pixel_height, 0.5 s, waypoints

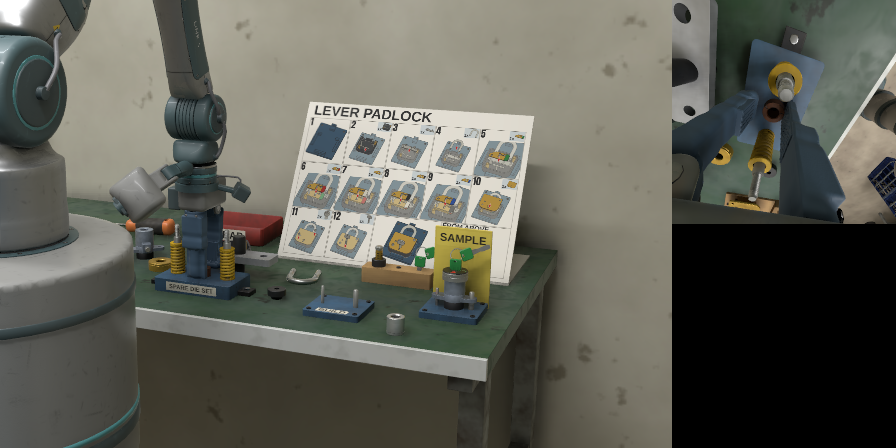R -215 483 1588, 0 100 0, -35 0 -94, 33. Base. Camera 518, 0 25 97, 100 -1 0

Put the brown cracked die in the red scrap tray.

R198269034501500500483
